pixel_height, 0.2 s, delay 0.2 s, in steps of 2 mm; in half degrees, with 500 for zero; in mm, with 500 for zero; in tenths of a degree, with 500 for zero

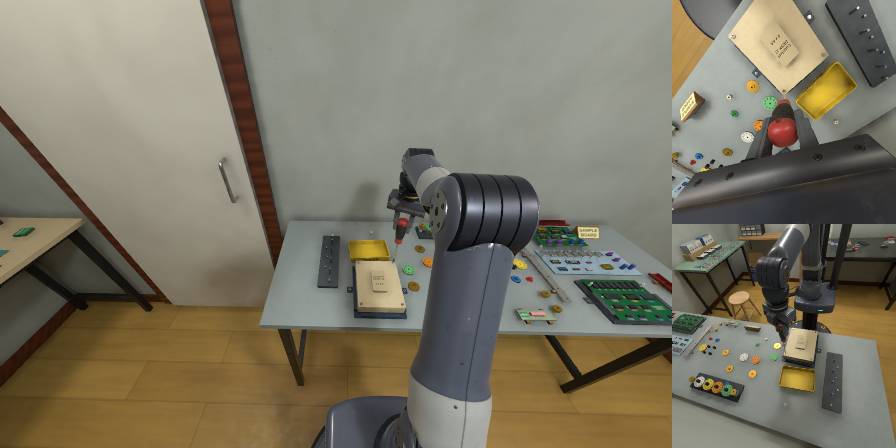R 214 474 550, 0 100 0, -89 0 45, 31. Base. Camera 1504, 0 64 77, 100 0 0

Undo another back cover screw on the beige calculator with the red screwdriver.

R399222525500569500491 B500500500
